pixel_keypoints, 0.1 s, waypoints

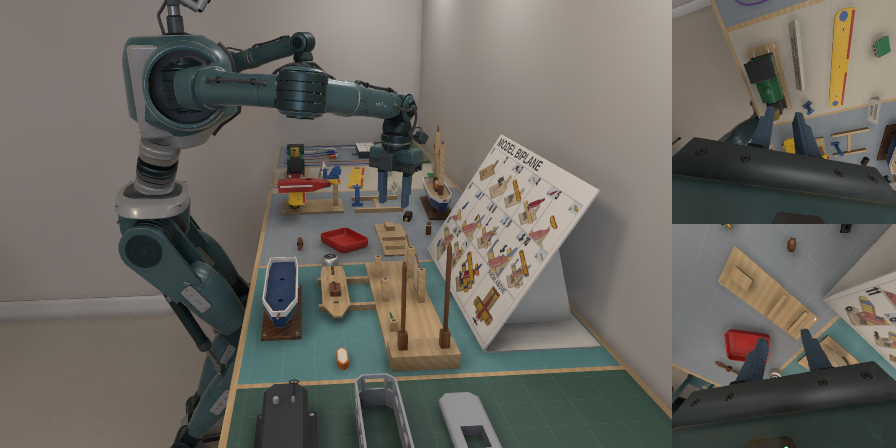R 132 -55 1265, -1 94 34, 82 20 -54, 46. L -99 -366 1787, 1 94 34, 91 13 -39, 26. Base. Camera 500, -2 -94 -34

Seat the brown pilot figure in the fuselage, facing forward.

R559385499544459500569466500 L467272500475330500462329500 B509488557
